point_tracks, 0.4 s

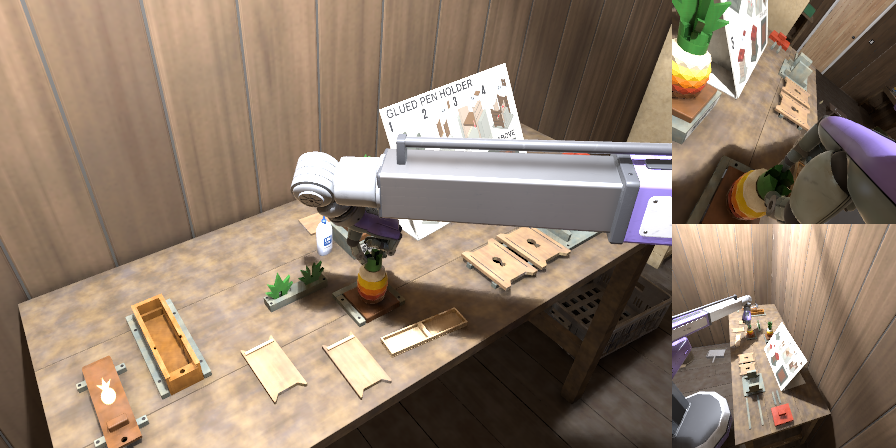R 69 57 951, 1 79 61, 93 -24 29, 7, tips 15 28 121, 16 67 122, 7 32 70, -8 29 64, -17 31 56. Base. Camera 756, -1 -79 -62
0: (375.5, 200.4, 0.877)
1: (366.0, 256.1, 0.947)
2: (379.3, 252.3, 0.955)
3: (0.015, 0.028, 0.121)
4: (0.016, 0.067, 0.122)
5: (0.007, 0.032, 0.070)
6: (-0.008, 0.029, 0.064)
7: (-0.017, 0.031, 0.056)
base: (0.000, 0.000, 0.000)

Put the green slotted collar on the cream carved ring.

0: (375.9, 199.5, 0.878)
1: (366.3, 255.8, 0.946)
2: (380.1, 250.9, 0.957)
3: (0.014, 0.026, 0.122)
4: (0.015, 0.069, 0.123)
5: (0.007, 0.032, 0.071)
6: (-0.007, 0.029, 0.063)
7: (-0.016, 0.031, 0.057)
